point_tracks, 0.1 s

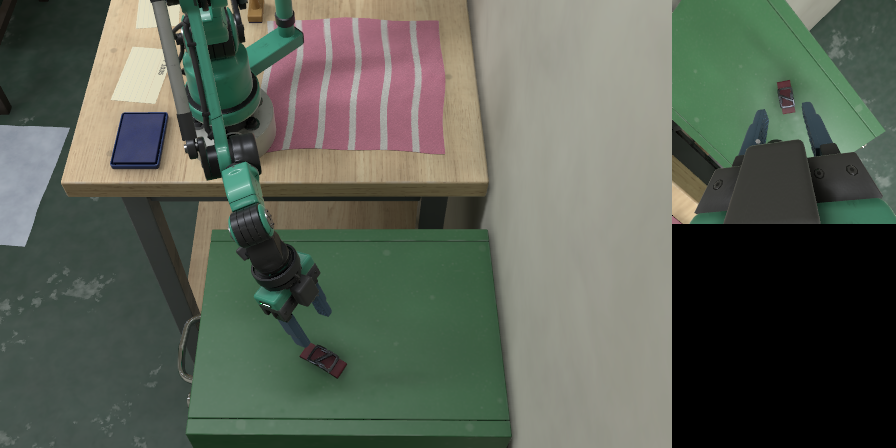R -31 123 955, 35 68 65, -53 71 -46, 40. Camera 959, -2 -56 -83
0: (271.7, 259.5, 0.877)
1: (323.0, 303.3, 0.968)
2: (297.0, 339.9, 0.941)

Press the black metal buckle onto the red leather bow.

done
